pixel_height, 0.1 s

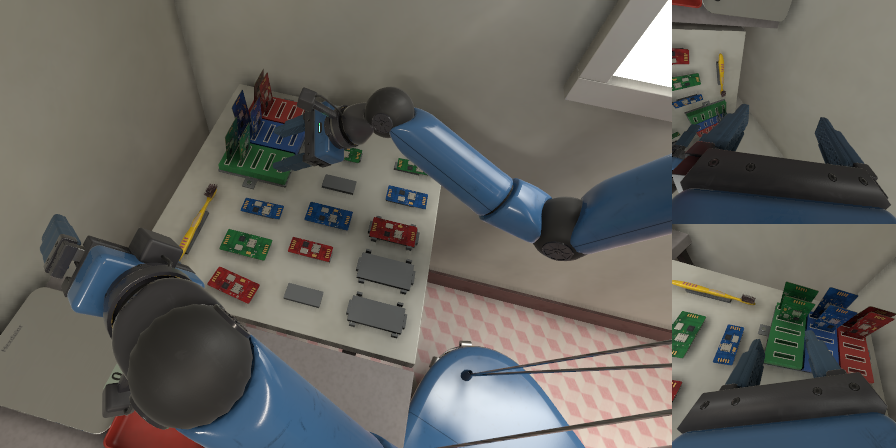R -63 569 528, -76 61 20, -3 -34 94, 58. L -210 387 211, -60 48 64, -68 -73 -9, 94. Base. Camera 653, 5 84 54, 100 -6 0

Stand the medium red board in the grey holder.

R303159080537467484500 L110247266 B500500500
